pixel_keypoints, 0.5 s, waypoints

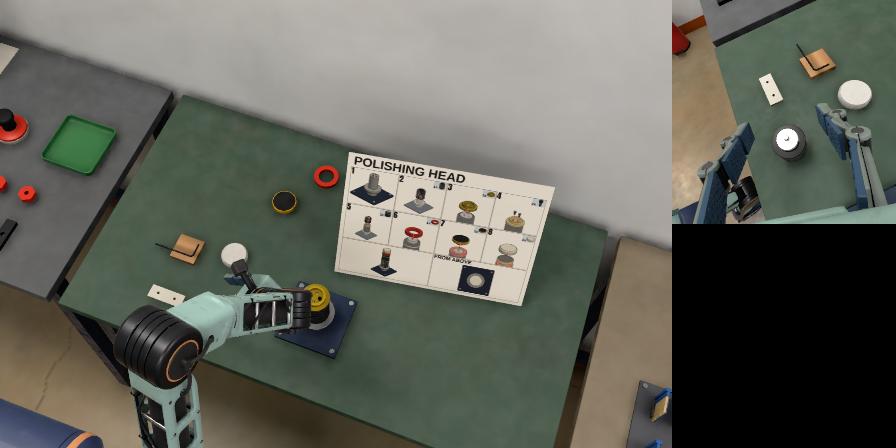R -239 149 1605, -58 1 81, 55 -73 40, 80. Base. Camera 1614, 0 -48 -88

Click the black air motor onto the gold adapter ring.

R414631506374654509404599508 B500501500
